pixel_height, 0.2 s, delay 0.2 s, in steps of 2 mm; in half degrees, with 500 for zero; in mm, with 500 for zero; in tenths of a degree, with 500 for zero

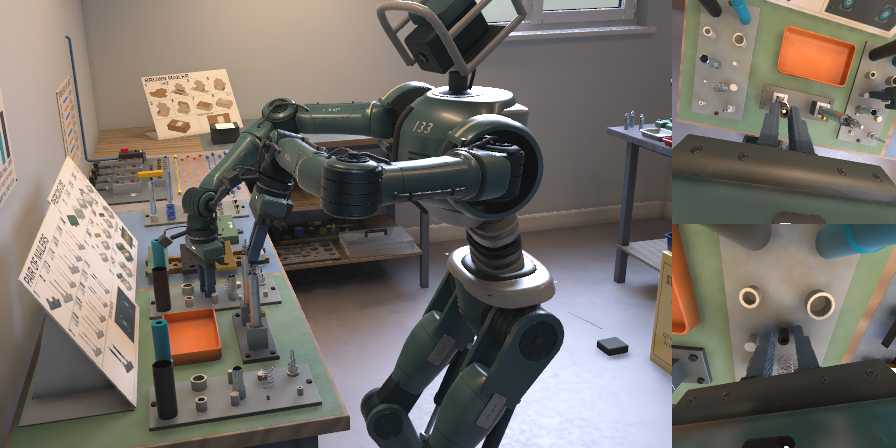R -314 691 1576, 0 100 1, -55 -1 84, 25. L -172 509 1328, -33 94 -8, -23 0 97, 13. Base. Camera 1498, -1 33 95, 100 3 0

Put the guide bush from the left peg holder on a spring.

R207288404 L252253492500500500487
